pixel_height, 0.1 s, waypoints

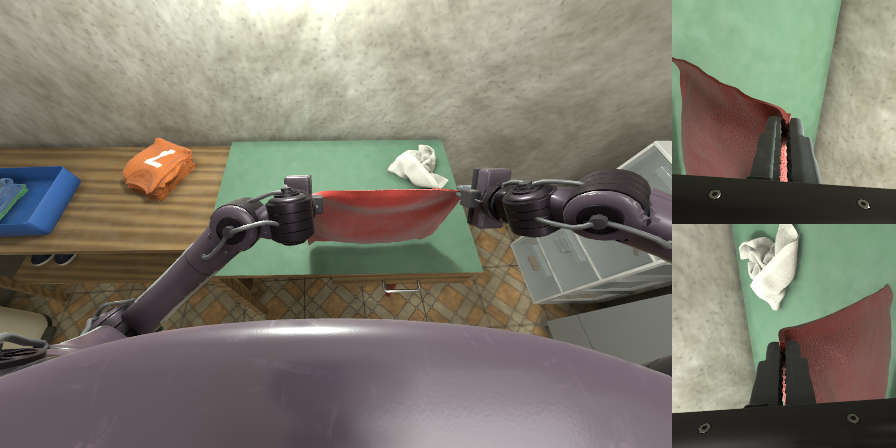R 292 465 353, -2 71 70, 2 70 -71, 3. L -72 472 341, -2 71 70, -2 -70 71, 5. Base. Head 0 60. Camera 759, 0 87 50, 100 0 0

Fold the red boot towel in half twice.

R459190285499500500501 L304196279500500500502 B500500500 E505498
